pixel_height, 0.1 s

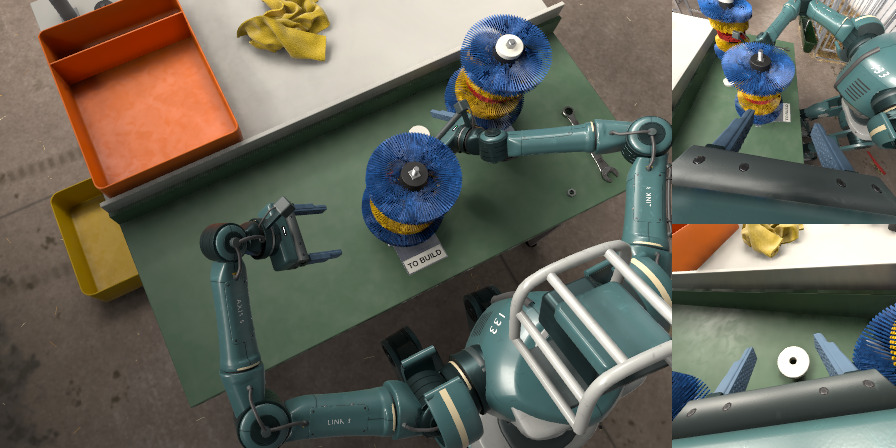R 221 1201 626, -62 58 53, 65 1 76, 80. L -19 938 274, 78 58 26, 31 0 -95, 79. Base. Camera 1279, 0 96 29, 100 0 0

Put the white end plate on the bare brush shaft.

R422124068501502500500 L326231342500500500500 B500500500
